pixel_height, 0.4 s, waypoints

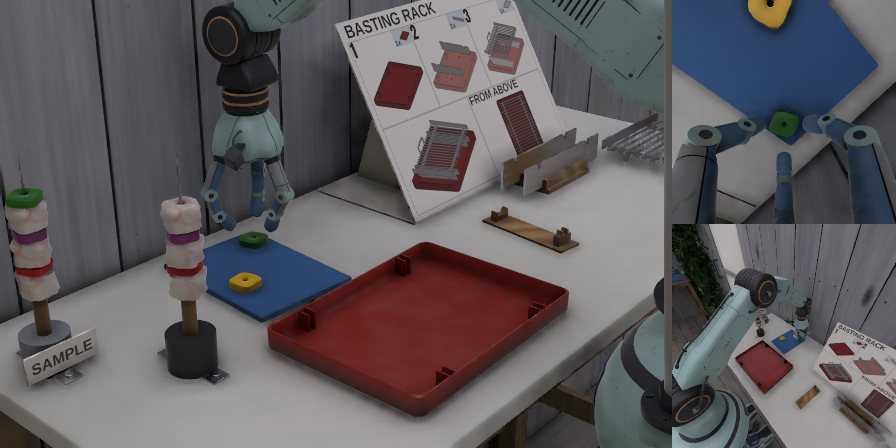R -119 568 1277, 1 100 -1, -81 1 59, 46, tips 0 -31 146, 27 16 146, -27 16 146. Base. Camera 618, -1 41 91, 100 1 0

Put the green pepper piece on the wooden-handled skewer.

R252232025500500500501t500500500i500500500m500500500 B500500500
